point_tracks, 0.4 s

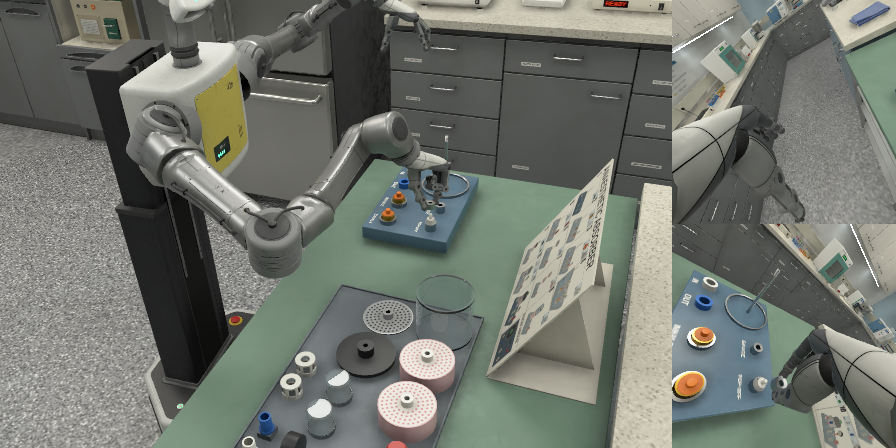R 214 -51 1524, 14 88 45, 83 -35 43, 7, tips 16 35 134, 17 67 135, 7 48 68, -11 47 60. L 198 -512 1939, 6 83 56, -100 8 -1, 104, tips 9 10 133, 25 -112 135, 7 -113 135, -11 -113 131. Base. Camera 954, -7 -82 -56
0: (424.6, 151.6, 1.470)
1: (424.4, 202.5, 1.518)
2: (433.6, 198.5, 1.529)
3: (0.016, 0.035, 0.134)
4: (0.017, 0.067, 0.135)
5: (0.007, 0.048, 0.068)
6: (-0.011, 0.047, 0.060)
10: (403.2, 4.8, 1.872)
11: (382.0, 48.1, 1.938)
12: (424.5, 44.9, 1.939)
13: (0.009, 0.010, 0.133)
14: (0.025, -0.112, 0.135)
15: (0.007, -0.113, 0.135)
16: (-0.011, -0.113, 0.131)
base: (0.000, 0.000, 0.000)

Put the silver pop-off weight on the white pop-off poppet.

0: (425.6, 154.5, 1.490)
1: (426.9, 204.1, 1.540)
2: (433.6, 201.1, 1.548)
3: (0.017, 0.047, 0.130)
4: (0.019, 0.056, 0.132)
10: (403.1, 4.7, 1.871)
11: (382.0, 48.1, 1.938)
12: (424.4, 44.9, 1.939)
